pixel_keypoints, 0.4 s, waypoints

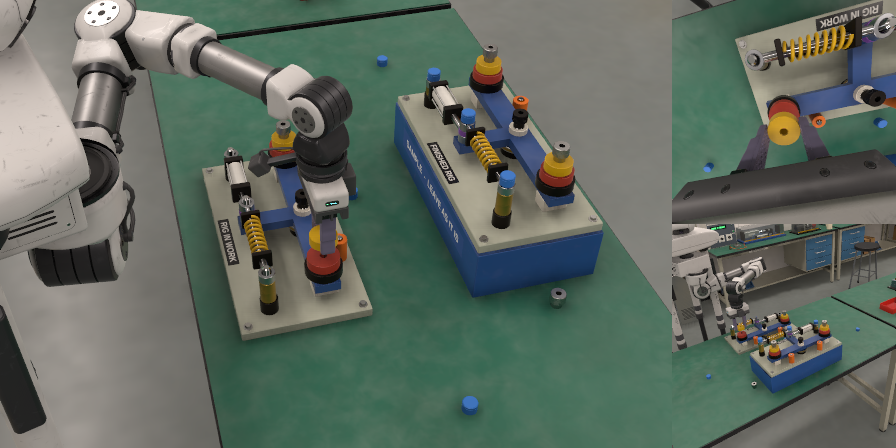R -18 15 1328, 1 74 67, -25 -65 72, 41. Base. Camera 1837, -1 -74 -67

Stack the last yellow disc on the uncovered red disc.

R485438513491549515483514509 B500500500
